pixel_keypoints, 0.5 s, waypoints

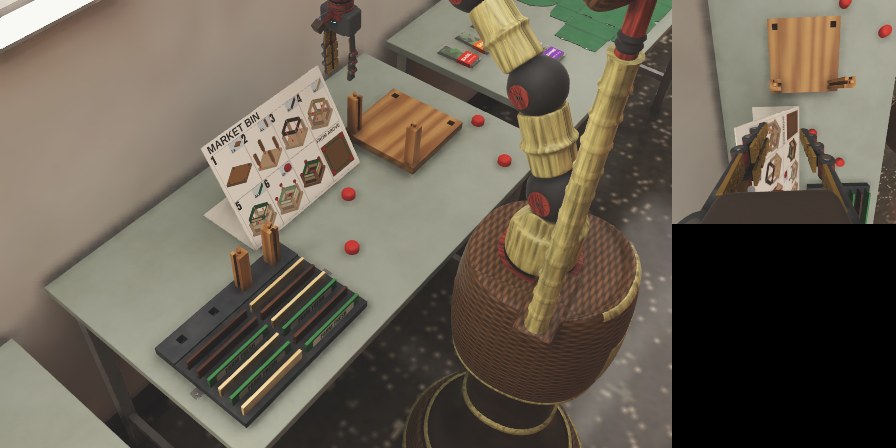R 13 -397 1942, 1 66 75, 78 47 -42, 50. Base. Camera 2306, 0 -67 -75

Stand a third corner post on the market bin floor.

R466286440457338443479356442 B500500500
